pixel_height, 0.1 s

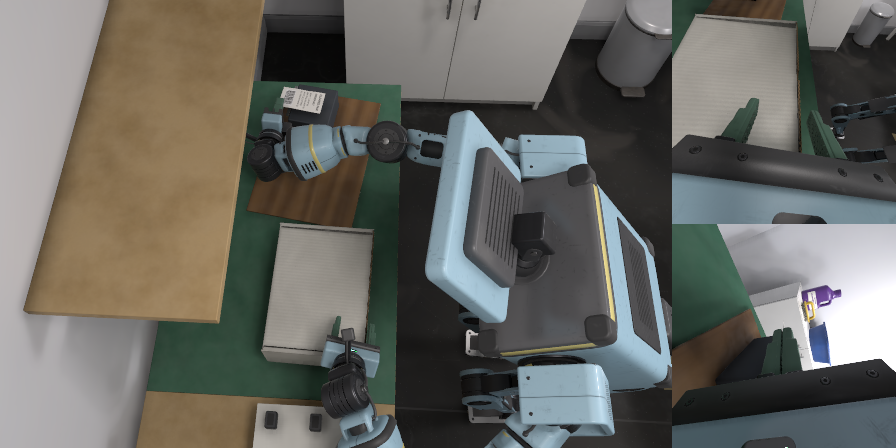R -197 1364 984, 11 18 98, 7 -98 18, 0. L -7 1319 367, 9 59 80, 97 13 -20, 63. Base. Camera 1465, -3 91 42, 100 4 0

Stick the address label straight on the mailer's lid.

R279099119499492507503 L343325156501497498494 B500500500
